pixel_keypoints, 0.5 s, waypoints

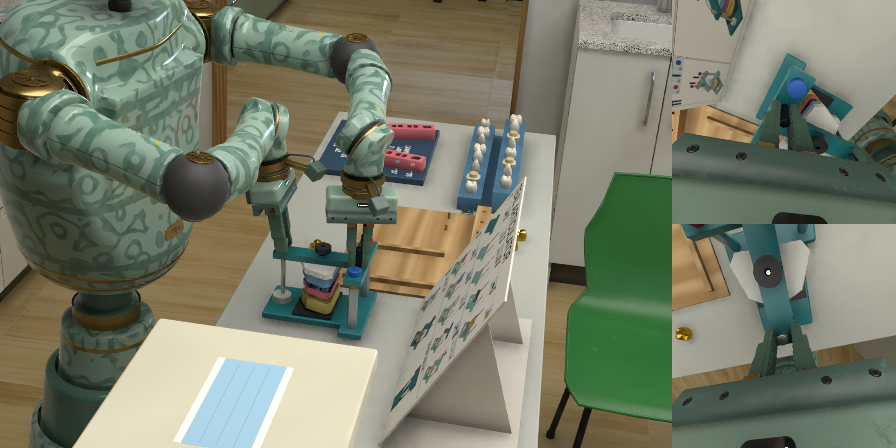R -88 30 1868, 14 91 40, -21 42 -88, 19. L 36 56 1823, -4 90 43, -100 -1 -6, 10. Base. Camera 974, 4 -90 -44

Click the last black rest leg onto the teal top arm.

R436425499449516499445531499 L527451500506550500538551501 B500500500
